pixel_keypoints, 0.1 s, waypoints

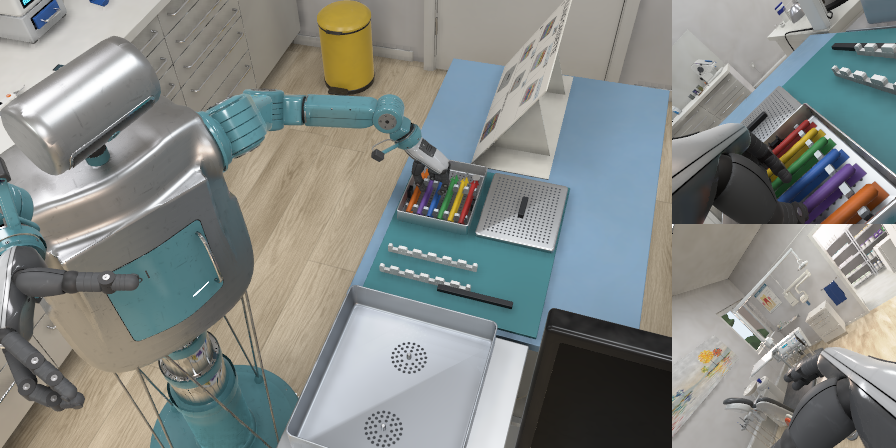R -223 104 639, 95 24 -18, -30 80 -52, 96, tips 15 -12 123, 21 106 124, 4 106 125. L 227 -84 1627, 9 66 75, -93 -21 30, 15, tips 15 -26 125, 16 -69 126, 6 -43 70. Base. Camera 1233, -9 -66 -75

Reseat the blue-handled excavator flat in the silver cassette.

R155614500292586500233749500 L594390500586443500603448499t500500500i500500500m500500501 B500500500
